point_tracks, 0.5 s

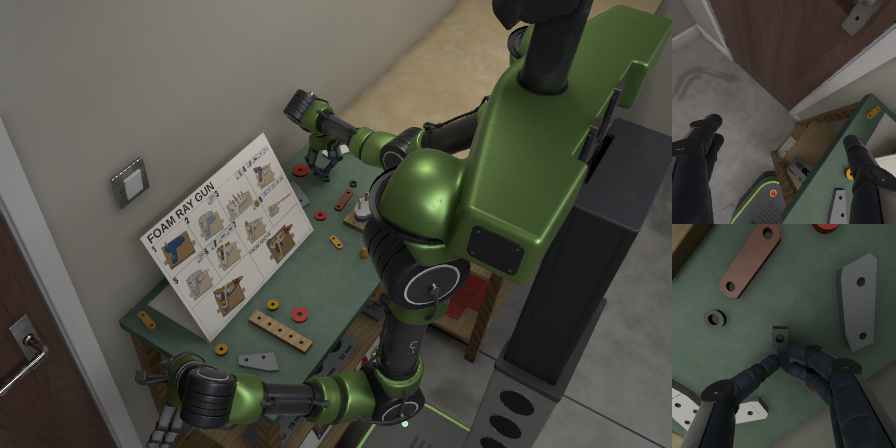R -37 -154 1844, -7 69 72, -94 20 -28, 6, tips 0 -12 145, 12 11 146, -12 11 146. L -317 326 1190, -52 53 68, -7 -81 58, 126, tips 0 75 145, 12 -74 147, -12 -74 147. Base. Camera 1281, 3 -68 -73
0: (324.6, 135.1, 1.758)
1: (326.5, 167.8, 1.848)
2: (317.7, 169.5, 1.841)
3: (0.000, -0.012, 0.145)
4: (0.012, 0.011, 0.146)
5: (-0.012, 0.011, 0.146)
10: (185.2, 377.9, 1.109)
11: (164.7, 364.4, 1.232)
12: (157.9, 442.3, 1.147)
13: (0.000, 0.075, 0.145)
14: (0.012, -0.074, 0.147)
15: (-0.012, -0.074, 0.147)
base: (0.000, 0.000, 0.000)

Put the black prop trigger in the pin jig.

0: (324.9, 126.4, 1.736)
1: (325.7, 160.1, 1.825)
2: (319.0, 161.4, 1.819)
3: (0.000, 0.000, 0.139)
4: (0.012, 0.001, 0.142)
5: (-0.012, 0.001, 0.142)
10: (185.2, 377.9, 1.108)
11: (164.7, 364.5, 1.232)
12: (157.9, 442.4, 1.147)
